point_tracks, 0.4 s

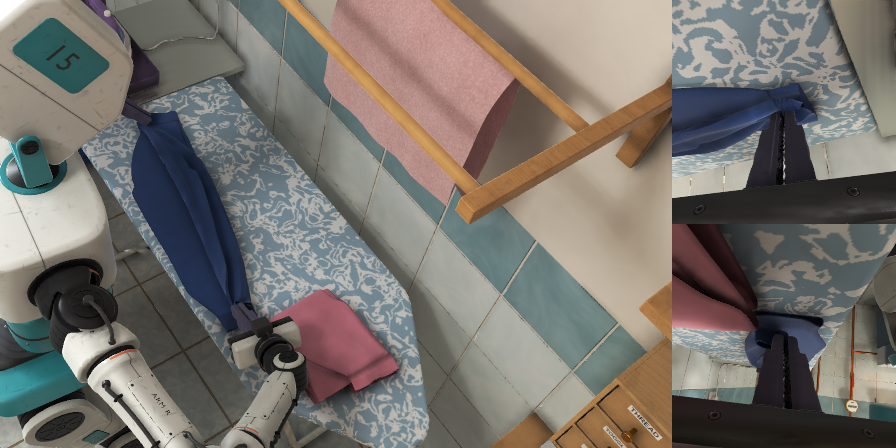R -199 180 1490, -46 -32 83, -88 29 -37, 3. L -463 -257 1753, 60 35 72, -20 -81 56, 3. Base. Camera 1361, 14 -58 -80
0: (259.9, 336.5, 1.390)
1: (243.5, 308.4, 1.494)
2: (233.1, 312.2, 1.486)
10: (102.4, 92.9, 1.666)
11: (143.2, 113.2, 1.759)
12: (143.7, 120.2, 1.746)
base: (0.000, 0.000, 0.000)

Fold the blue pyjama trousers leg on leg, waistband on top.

0: (250.9, 342.8, 1.385)
1: (235.6, 313.7, 1.489)
2: (225.0, 317.4, 1.480)
10: (97.8, 96.6, 1.672)
11: (140.1, 116.4, 1.762)
12: (140.3, 123.3, 1.749)
